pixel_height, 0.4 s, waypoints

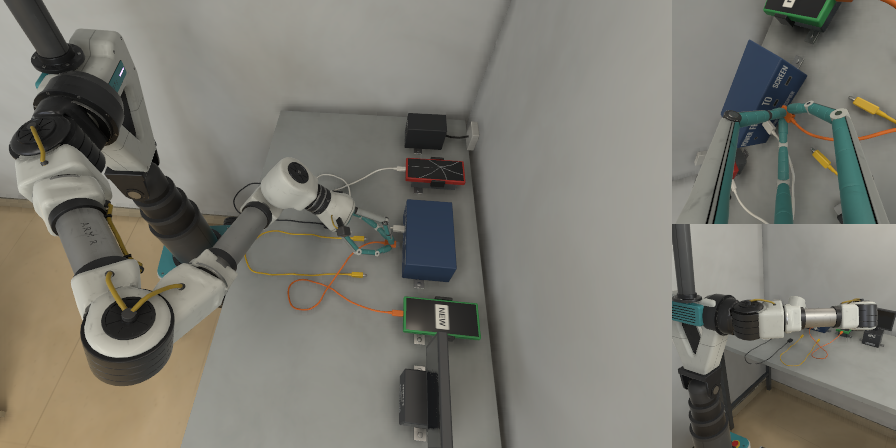R 101 728 409, 73 67 -9, -67 74 8, 6, tips 0 -2 198, 12 5 199, -12 5 199. Base. Camera 781, -3 84 53, 100 3 0

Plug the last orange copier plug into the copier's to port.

R392241054500500500494t500502499i482496494m517496494
